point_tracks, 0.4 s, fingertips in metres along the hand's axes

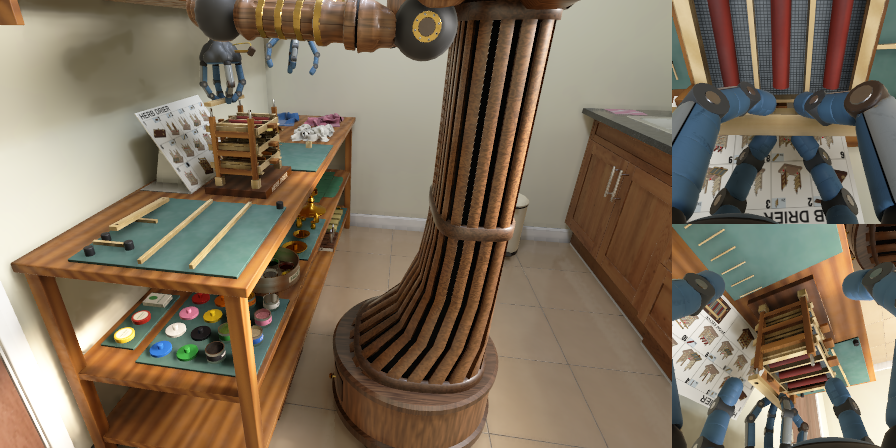R -171 -607 1517, -15 96 23, 18 25 -95, 140, tips 0 -80 179, 79 0 179, 0 79 179, -79 0 179. L -372 -423 1323, 1 91 41, 56 33 -76, 32, tips 0 26 177, 25 2 178, -2 -26 177, -26 -2 177. Base. Camera 1302, 0 -90 -44
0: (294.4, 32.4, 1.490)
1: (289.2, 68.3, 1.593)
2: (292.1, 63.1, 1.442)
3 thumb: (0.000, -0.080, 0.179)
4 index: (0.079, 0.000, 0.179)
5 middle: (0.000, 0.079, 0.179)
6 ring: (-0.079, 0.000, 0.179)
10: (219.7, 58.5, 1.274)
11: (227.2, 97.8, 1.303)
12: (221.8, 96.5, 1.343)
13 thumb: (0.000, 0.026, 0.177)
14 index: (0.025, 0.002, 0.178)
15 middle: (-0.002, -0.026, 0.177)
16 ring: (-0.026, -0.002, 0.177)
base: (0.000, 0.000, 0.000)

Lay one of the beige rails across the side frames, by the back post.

0: (294.4, 32.4, 1.490)
1: (289.2, 68.3, 1.593)
2: (292.1, 63.1, 1.441)
5 middle: (0.000, 0.080, 0.179)
10: (219.8, 60.6, 1.274)
11: (226.6, 99.7, 1.312)
12: (222.9, 98.4, 1.340)
13 thumb: (-0.001, 0.019, 0.175)
14 index: (0.016, -0.007, 0.173)
15 middle: (0.007, -0.017, 0.172)
16 ring: (-0.017, 0.007, 0.173)
